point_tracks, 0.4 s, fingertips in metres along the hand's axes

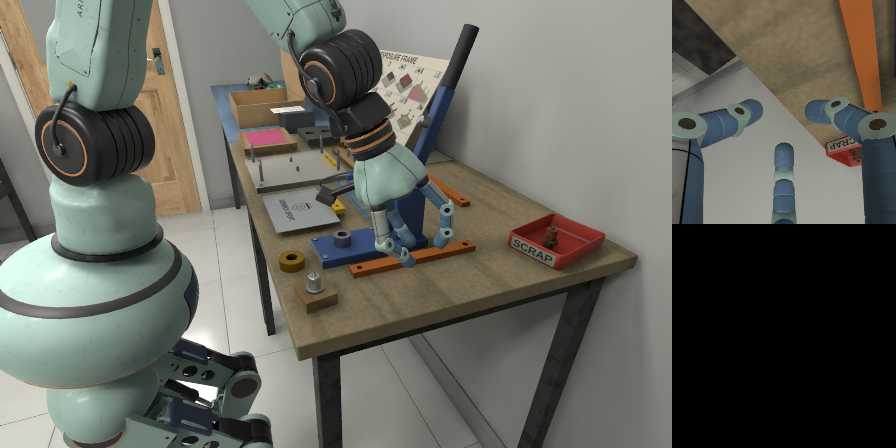R 114 29 539, 43 82 37, 60 -57 56, 41, tips 0 -28 147, 24 14 146, -25 15 147. Base. Camera 374, -3 -88 -48
0: (383.5, 169.0, 0.495)
1: (405.9, 257.4, 0.522)
2: (426.8, 231.3, 0.556)
3 thumb: (0.000, -0.028, 0.147)
4 index: (0.024, 0.014, 0.146)
5 middle: (-0.025, 0.015, 0.147)
base: (0.000, 0.000, 0.000)

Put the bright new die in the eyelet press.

0: (331.2, 166.0, 0.482)
1: (335.1, 259.4, 0.513)
2: (351.9, 236.6, 0.561)
4 index: (0.025, 0.014, 0.146)
5 middle: (-0.025, 0.014, 0.146)
